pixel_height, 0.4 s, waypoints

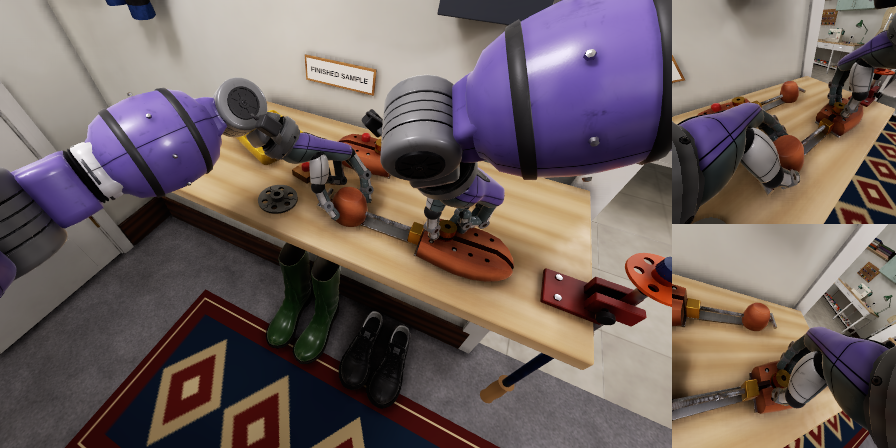R 163 350 299, 0 100 0, 91 0 41, 29, tips 15 25 124, 24 69 125, 7 69 126, -10 40 65. L 22 374 372, 35 82 -45, -79 0 -62, 48, tips 16 -15 124, 24 -78 125, 7 -79 125, -11 -43 56. Base. Camera 404, 0 75 66, 100 0 0

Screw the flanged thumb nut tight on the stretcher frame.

R447226055500404501499t500500500i500500500m500500500r500501502 L348204027500500500485t500479496i499511499m500510498r500500500 B500500500
